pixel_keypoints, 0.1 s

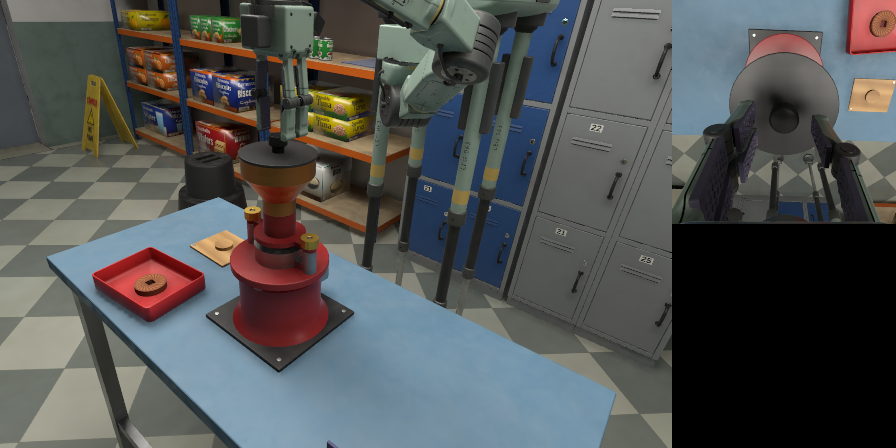R -82 -146 601, -4 88 47, -78 -32 53, 49. Camera 512, 5 -88 -47

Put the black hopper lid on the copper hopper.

R457190527486337507431317540
